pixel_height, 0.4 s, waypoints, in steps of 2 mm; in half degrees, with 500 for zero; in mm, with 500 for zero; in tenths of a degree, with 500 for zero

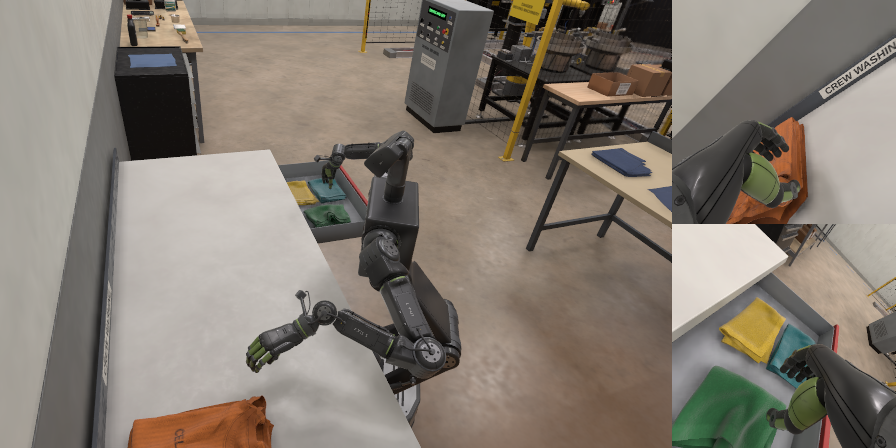R 50 1147 1957, 4 99 -13, -33 14 93, 55, tips 15 12 124, 21 82 125, 4 82 125, -13 83 122, -28 85 110. L -123 1040 798, -38 91 -18, 81 42 40, 43, tips 15 -18 124, 21 -76 125, 4 -76 125, -12 -76 121, -28 -79 109. Base. Camera 2001, 5 58 81, 100 -8 0

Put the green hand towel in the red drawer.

R326185423499500500494t500507500i500496500m500499500r500496500l500496500 L260360480500500500499t500500500i500502500m500501500r500502500l501500500 B500500500
